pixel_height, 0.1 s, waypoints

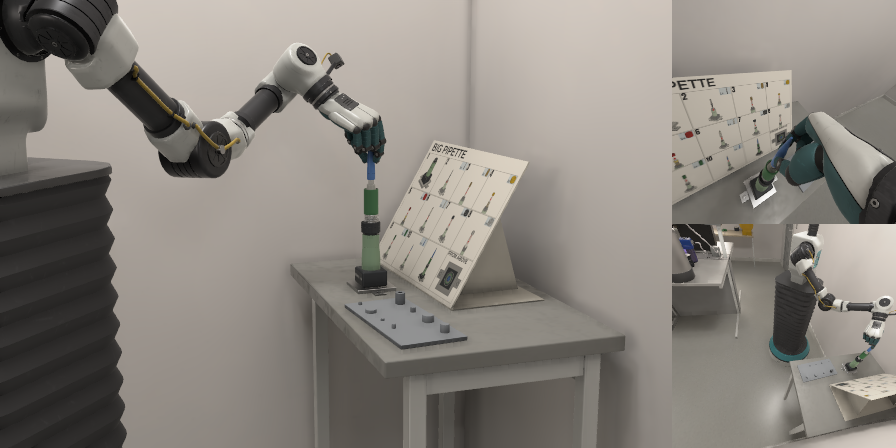R 63 206 1683, 22 94 25, 82 -4 -57, 0, tips 16 37 123, 16 59 124, 7 45 63, -10 42 56, -22 41 51. Base. Camera 468, 0 20 98, 100 1 0

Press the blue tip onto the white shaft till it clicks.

R369160255501500500500t505532484i506468483r500499501l501500500 B500500501
